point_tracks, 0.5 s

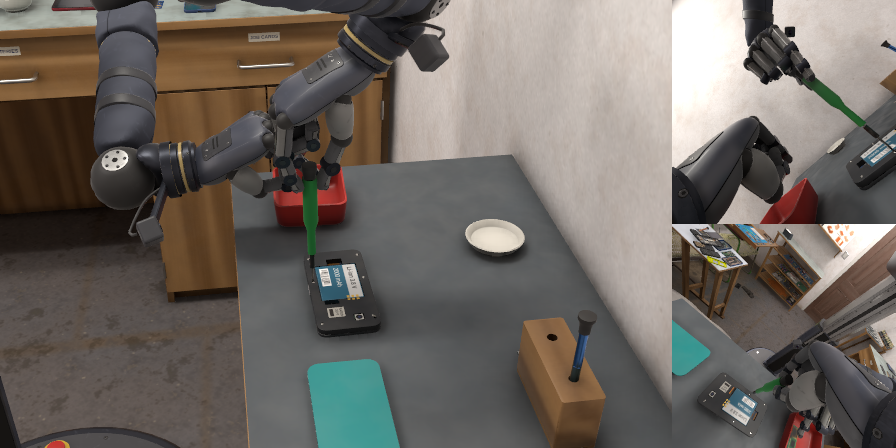R -25 -46 909, -1 82 57, -97 13 -21, 1, tips 16 37 124, 16 61 125, 7 45 63, -10 43 56, -22 42 51. L -26 -57 1036, 85 29 44, -51 69 52, 0, tips 21 -44 81, 17 -48 124, 6 -44 74, -10 -40 66, -23 -38 60. Base. Camera 1489, -1 -83 -56
0: (310.2, 71.4, 0.840)
1: (320.5, 176.9, 0.911)
2: (300.4, 179.3, 0.907)
3: (0.016, 0.037, 0.124)
4: (0.016, 0.061, 0.125)
5: (0.007, 0.045, 0.063)
6: (-0.010, 0.043, 0.056)
7: (-0.022, 0.042, 0.051)
10: (220.8, 140.5, 0.984)
11: (308.9, 180.6, 1.042)
12: (317.3, 168.5, 1.031)
13: (0.021, -0.044, 0.081)
14: (0.017, -0.048, 0.124)
15: (0.006, -0.044, 0.074)
16: (-0.010, -0.040, 0.066)
17: (-0.023, -0.038, 0.060)
base: (0.000, 0.000, 0.000)

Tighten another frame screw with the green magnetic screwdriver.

0: (310.6, 73.7, 0.842)
1: (320.3, 178.9, 0.912)
2: (301.5, 181.2, 0.908)
3: (0.018, 0.056, 0.117)
4: (0.019, 0.044, 0.119)
6: (-0.010, 0.042, 0.056)
7: (-0.021, 0.041, 0.051)
10: (220.7, 140.5, 0.984)
11: (308.9, 180.6, 1.042)
12: (317.2, 168.5, 1.031)
14: (0.017, -0.048, 0.125)
15: (0.006, -0.044, 0.075)
